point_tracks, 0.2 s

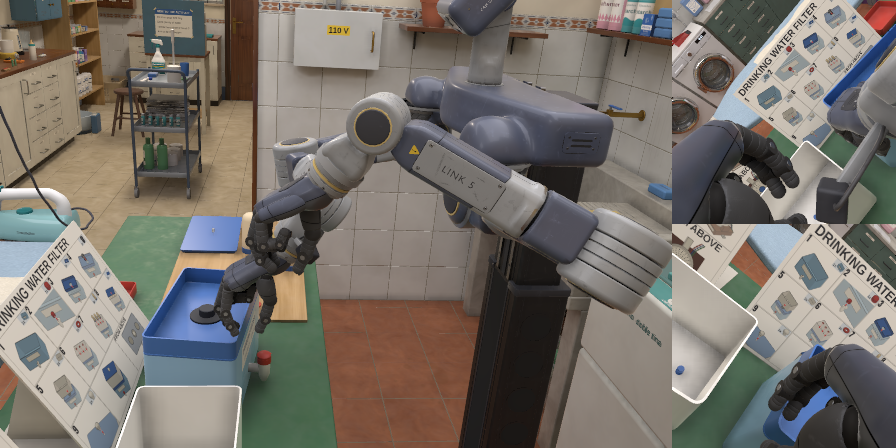R -144 164 971, -6 93 36, -99 -2 -12, 24, tips 15 27 125, 24 66 126, 6 66 126, -10 40 66, -22 39 59. L -68 52 813, -6 93 36, 97 15 -21, 20, tips 15 -29 124, 24 -65 125, 7 -64 125, -10 -40 66, -21 -39 59. Base. Camera 740, 6 -93 -37
0: (246.8, 256.8, 0.928)
1: (259.6, 324.3, 0.974)
2: (232.5, 324.3, 0.969)
3: (0.015, 0.027, 0.125)
4: (0.024, 0.066, 0.126)
5: (0.006, 0.066, 0.126)
6: (-0.010, 0.040, 0.066)
7: (-0.022, 0.039, 0.059)
10: (287.6, 176.7, 0.769)
11: (298.7, 264.0, 0.809)
12: (270.6, 259.2, 0.817)
13: (0.015, -0.029, 0.124)
14: (0.024, -0.065, 0.125)
15: (0.007, -0.064, 0.125)
16: (-0.010, -0.040, 0.066)
17: (-0.021, -0.039, 0.059)
base: (0.000, 0.000, 0.000)

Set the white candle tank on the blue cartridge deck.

0: (246.5, 259.0, 0.923)
1: (259.5, 326.5, 0.970)
2: (232.1, 326.5, 0.964)
7: (-0.021, 0.039, 0.060)
10: (287.0, 179.7, 0.764)
11: (298.5, 267.1, 0.804)
12: (270.0, 262.2, 0.813)
14: (0.023, -0.065, 0.125)
base: (-0.002, 0.042, 0.002)
